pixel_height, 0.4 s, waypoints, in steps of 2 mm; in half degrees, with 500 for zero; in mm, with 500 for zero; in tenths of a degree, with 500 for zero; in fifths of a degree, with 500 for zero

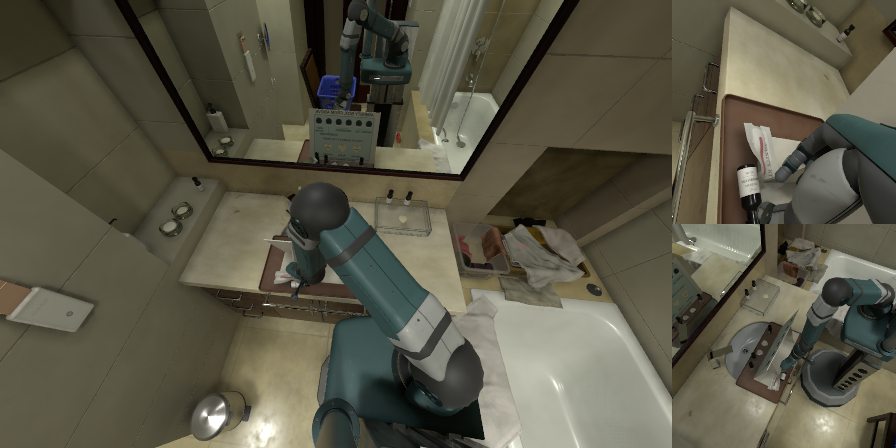R -149 861 329, 6 100 -6, -71 8 69, 14, tips 15 26 123, 16 65 124, 6 43 74. Base. Head 8 55. Camera 1754, 0 82 57, 100 0 0

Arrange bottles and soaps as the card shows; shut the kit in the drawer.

R305281445485542516504t500498501i500505502m500500501 B500500500 E500500
